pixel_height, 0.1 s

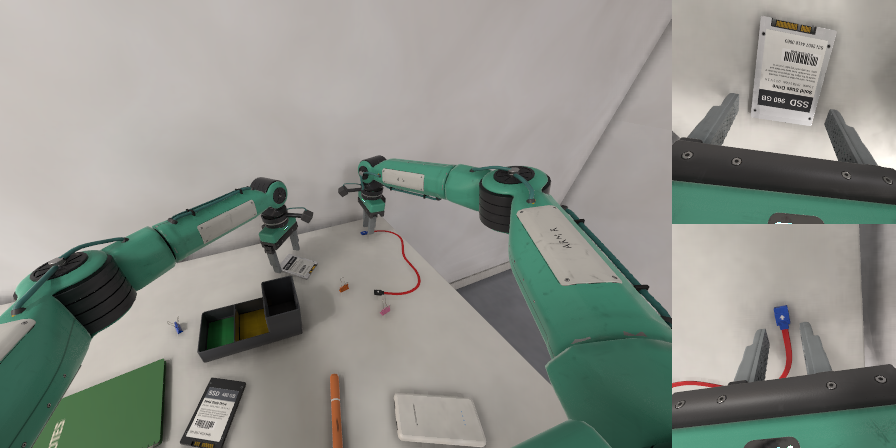R 111 504 694, 0 100 0, -28 0 96, 33. L -143 503 543, 12 99 -4, -38 1 -92, 91. Base. Head -17 35. Camera 531, 0 58 82, 100 0 0

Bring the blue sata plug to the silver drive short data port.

R367227023500500500500 L286257023500500500497 B500500500
